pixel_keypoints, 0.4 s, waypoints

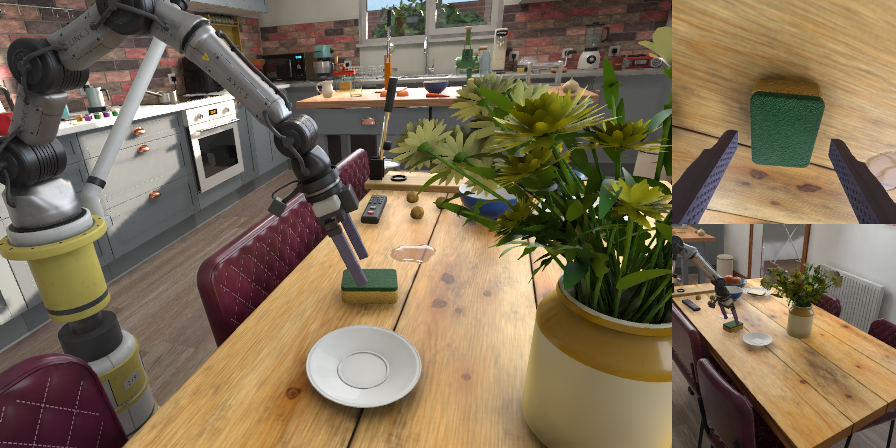R 42 69 681, 43 85 32, 9 -39 91, 80. Camera 389, -6 -92 -39

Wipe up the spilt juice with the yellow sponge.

R503497519531608519532563516
